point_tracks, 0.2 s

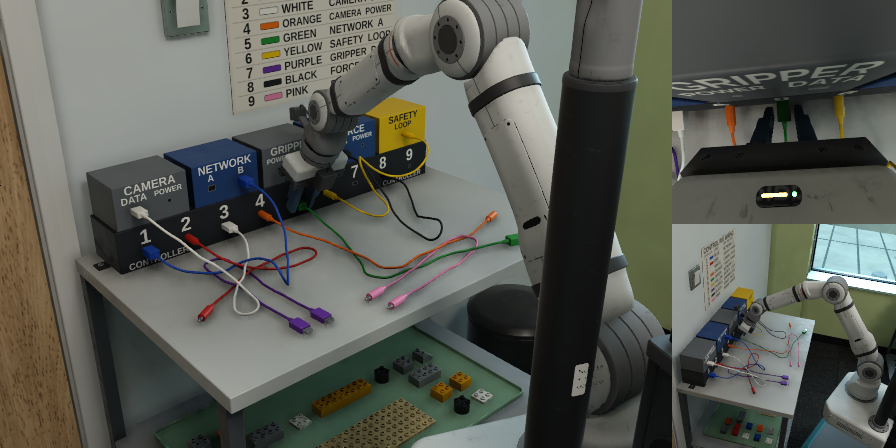R -66 -40 1383, -28 66 70, 78 -27 56, 28. Camera 574, -2 -91 -42
0: (316.5, 154.9, 1.299)
1: (289.0, 204.8, 1.369)
2: (309.8, 198.3, 1.396)

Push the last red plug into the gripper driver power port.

0: (317.2, 151.5, 1.295)
1: (289.6, 201.8, 1.365)
2: (310.5, 195.3, 1.392)
